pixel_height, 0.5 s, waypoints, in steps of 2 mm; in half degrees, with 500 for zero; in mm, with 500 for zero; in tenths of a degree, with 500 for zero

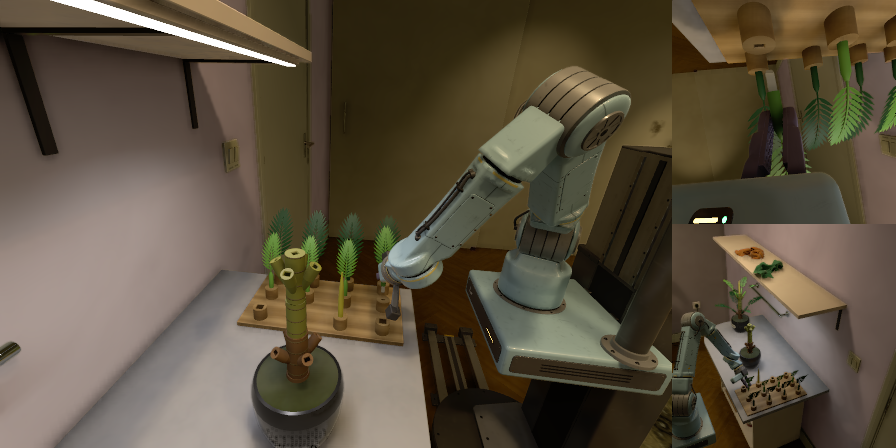R 124 411 666, -17 63 76, -98 0 -22, 11. Base. Camera 1313, 1 38 92, 100 -3 0

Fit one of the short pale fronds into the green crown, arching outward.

R363256513478453483489 B500500500
